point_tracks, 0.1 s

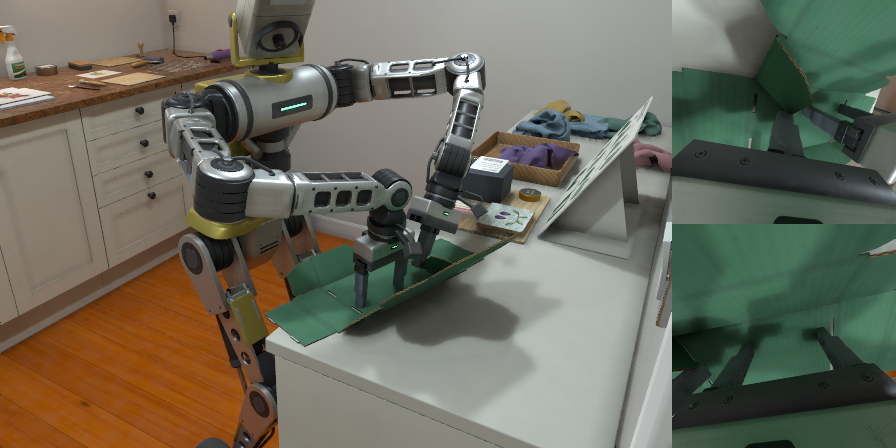R 83 126 1091, -4 88 47, -75 28 -60, 89. L 165 75 1149, -31 95 6, -70 -19 -69, 0. Base. Camera 597, 1 -90 -43
0: (384.4, 234.0, 1.035)
1: (399.0, 279.8, 1.124)
2: (358.2, 300.0, 1.058)
10: (437.5, 203.2, 1.142)
11: (415.0, 259.8, 1.142)
12: (421.0, 261.2, 1.156)
base: (0.000, 0.000, 0.000)

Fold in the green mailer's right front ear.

0: (384.0, 241.2, 1.040)
1: (397.6, 285.8, 1.130)
2: (357.2, 306.5, 1.064)
10: (432.3, 198.0, 1.145)
11: (408.3, 253.7, 1.154)
12: (414.2, 254.7, 1.168)
